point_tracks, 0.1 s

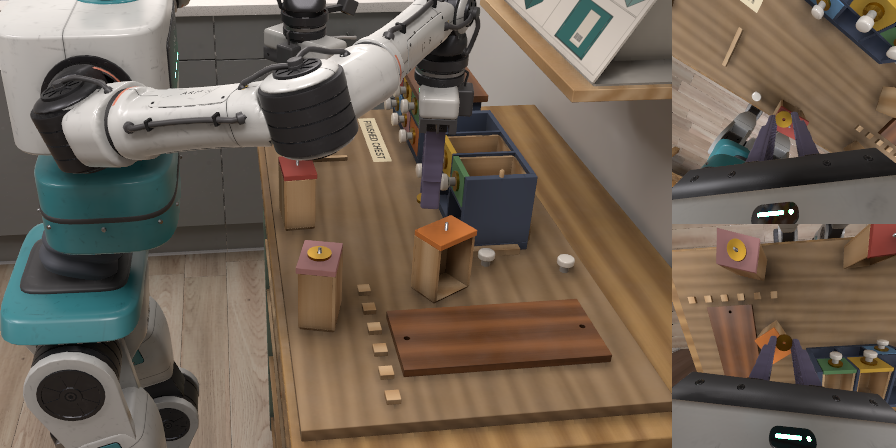R 130 -43 1171, -1 86 51, 8 -51 86, 29. L -50 -139 1340, -2 86 52, 76 35 -55, 29. Base. Camera 724, 2 -86 -51
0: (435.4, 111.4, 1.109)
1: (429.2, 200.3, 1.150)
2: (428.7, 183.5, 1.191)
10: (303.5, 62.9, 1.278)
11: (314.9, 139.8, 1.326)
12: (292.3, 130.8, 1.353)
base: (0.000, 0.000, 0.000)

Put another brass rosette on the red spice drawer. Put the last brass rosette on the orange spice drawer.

0: (445.3, 116.5, 1.103)
1: (438.7, 204.0, 1.148)
2: (438.1, 190.4, 1.181)
10: (297.6, 65.8, 1.258)
11: (302.8, 141.2, 1.314)
12: (292.9, 137.7, 1.324)
